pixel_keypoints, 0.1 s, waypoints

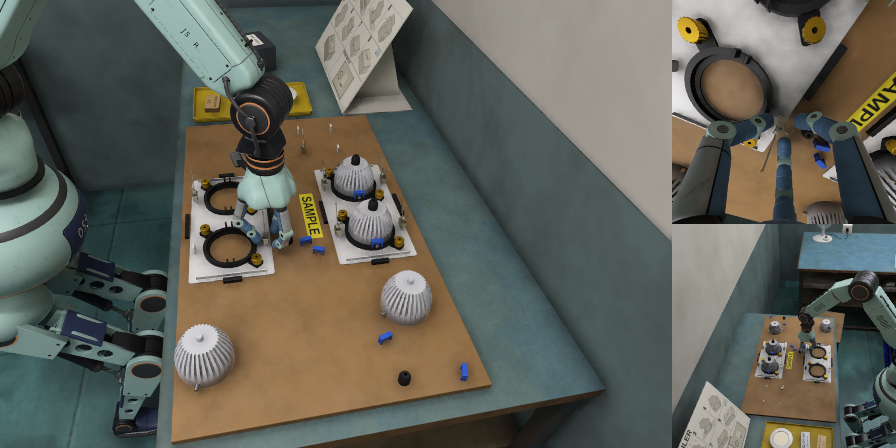R -119 20 841, -5 75 66, 98 -9 18, 27, tips 0 -22 147, 18 11 147, -19 11 147. Base. Camera 637, 4 -73 -69

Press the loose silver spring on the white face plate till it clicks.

R430431494418514495447509496i500500500m500500500 B499500500
